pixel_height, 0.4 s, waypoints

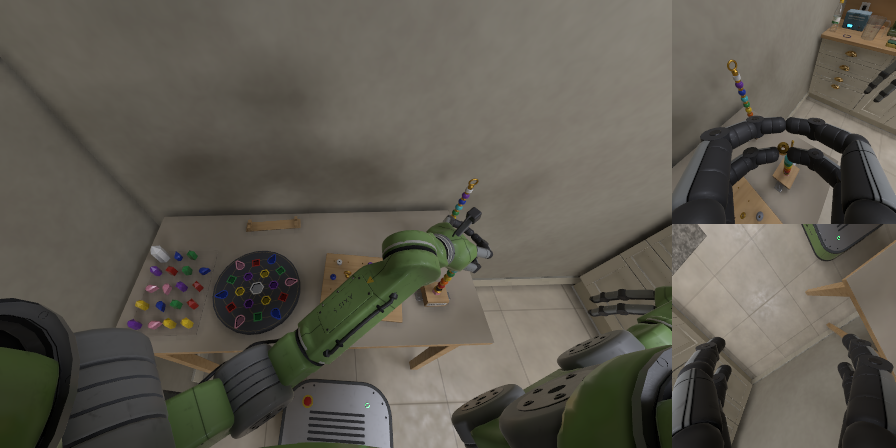R 645 593 158, 0 100 0, -83 0 56, 126, tips 18 -74 147, 18 74 147, -18 74 147, -18 -74 147. L 286 490 308, 70 53 48, 56 0 -83, 0, tips 18 8 131, 18 -6 130, -18 -12 131, -18 12 131. Base. Camera 812, 0 81 58, 100 0 0

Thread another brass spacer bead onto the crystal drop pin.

R635323219 L467241314500501500500t500499499i500502499m500503499r500498499 B500500500
